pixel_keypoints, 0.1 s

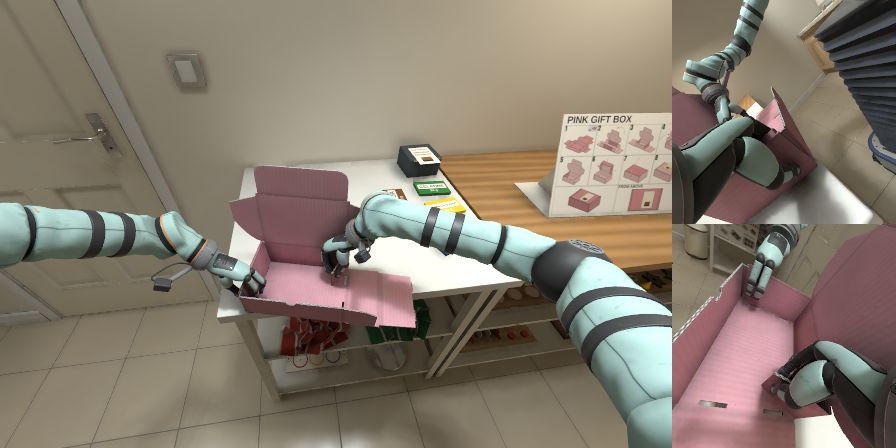R -1 114 631, 1 87 49, -85 -26 46, 0, tips 14 34 102, 17 43 102, 2 44 102. L -188 155 594, 17 78 61, -98 10 15, 10, tips 14 -28 103, 18 -49 104, 3 -51 103. Base. Head -8 38. Camera 1413, 1 -73 -68

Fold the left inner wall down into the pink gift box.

R498511513502579511495575511t505531481i499482490m502493497 L394543505411601503420601506t500475488i499512495m501502498 B500500500
